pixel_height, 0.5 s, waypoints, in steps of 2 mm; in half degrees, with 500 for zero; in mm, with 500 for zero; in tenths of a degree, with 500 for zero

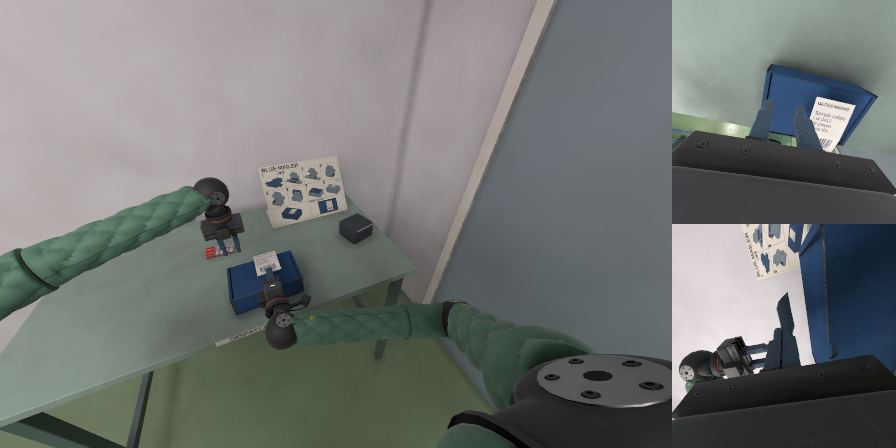R -212 550 497, -39 -1 92, 0 100 1, 0. L -341 501 549, 0 100 0, 91 0 42, 30. Base. Camera 1527, 0 58 81, 100 0 0

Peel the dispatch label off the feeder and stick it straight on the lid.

R271277474500500500501 L261254486500500500500 B500500500
